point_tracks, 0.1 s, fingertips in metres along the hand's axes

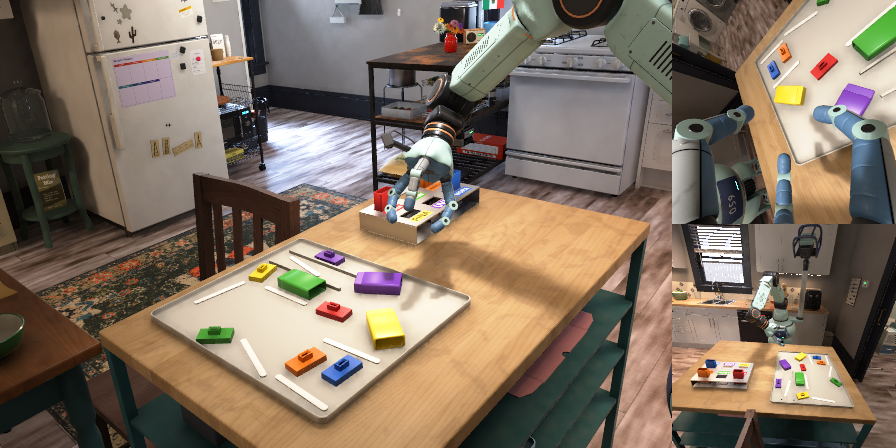R 136 -15 1025, -33 89 -32, 24 40 88, 75, tips 0 -46 146, 39 23 146, -39 23 146. Base. Camera 574, -6 -91 -40
0: (430.9, 156.7, 1.063)
1: (408.5, 202.6, 0.983)
2: (415.1, 225.1, 1.067)
3 thumb: (0.000, -0.046, 0.146)
4 index: (0.039, 0.023, 0.146)
5 middle: (-0.039, 0.023, 0.146)
base: (0.000, 0.000, 0.000)

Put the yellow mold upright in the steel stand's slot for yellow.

0: (411.7, 172.3, 1.020)
1: (403.3, 224.4, 0.933)
2: (403.0, 244.9, 1.020)
5 middle: (-0.040, 0.023, 0.146)
